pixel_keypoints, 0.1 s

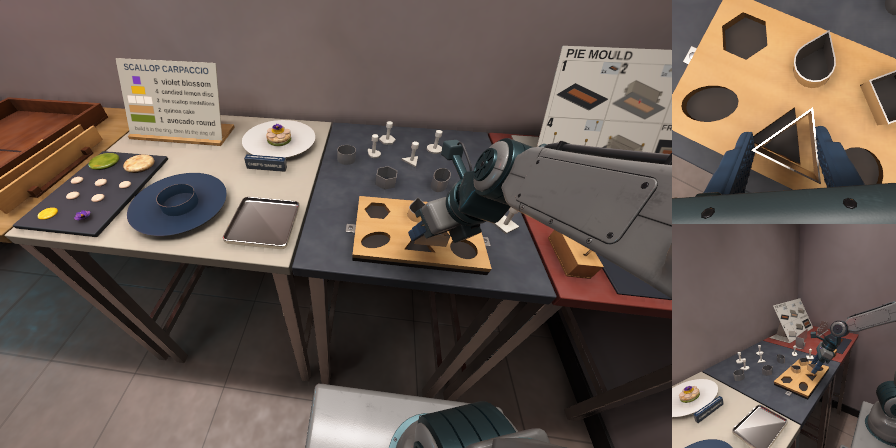R 176 11 562, -16 31 94, 93 -27 25, 51. Base. Camera 485, 0 -69 -72

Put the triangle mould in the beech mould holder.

R615479522569518520595504516 B500500500
